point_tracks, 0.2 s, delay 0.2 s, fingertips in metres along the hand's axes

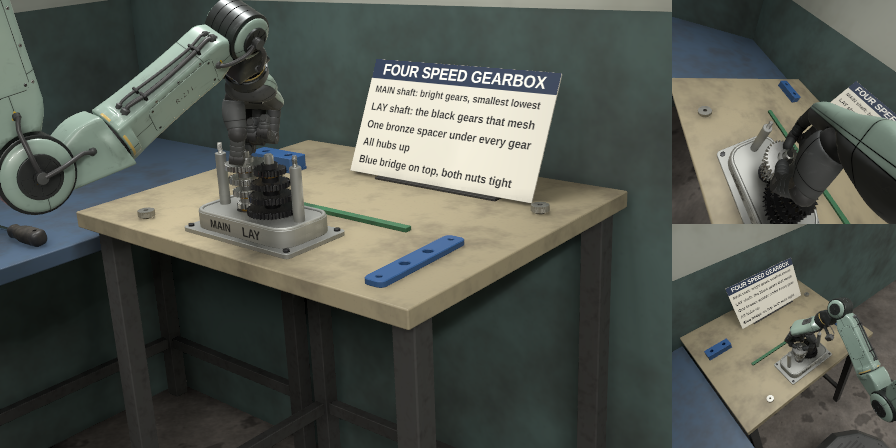R -145 -97 1511, -4 94 34, 18 -33 93, 10, tips 23 35 129, 24 74 131, 8 55 75, -13 52 67. Base. Camera 494, -6 -95 -32
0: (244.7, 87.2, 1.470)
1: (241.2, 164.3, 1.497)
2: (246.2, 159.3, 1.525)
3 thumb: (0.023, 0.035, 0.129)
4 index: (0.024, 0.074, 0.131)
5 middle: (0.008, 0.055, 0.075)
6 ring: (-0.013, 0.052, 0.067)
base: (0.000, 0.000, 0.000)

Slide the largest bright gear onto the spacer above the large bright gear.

0: (244.1, 80.9, 1.467)
1: (240.6, 158.4, 1.494)
2: (245.8, 153.2, 1.523)
3 thumb: (0.023, 0.034, 0.129)
4 index: (0.024, 0.075, 0.131)
